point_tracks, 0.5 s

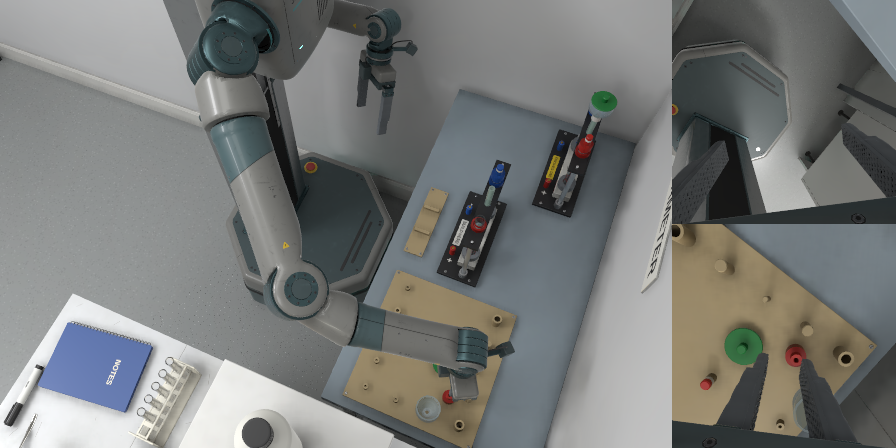R 257 344 1443, 6 44 90, 7 90 -44, 36. L 95 -293 1787, -8 74 67, 36 65 -67, 128. Base. Camera 2309, -6 -45 -89
0: (458.6, 367.5, 1.335)
1: (450.9, 368.1, 1.455)
2: (454.7, 393.6, 1.431)
10: (375.4, 75.1, 1.707)
11: (381.3, 129.7, 1.737)
12: (359.8, 100.3, 1.837)
base: (0.000, 0.000, 0.000)

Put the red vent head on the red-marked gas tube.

0: (455.5, 379.4, 1.356)
1: (448.0, 379.5, 1.476)
2: (452.6, 404.7, 1.451)
10: (375.5, 75.1, 1.707)
11: (381.3, 129.7, 1.737)
12: (359.8, 100.3, 1.837)
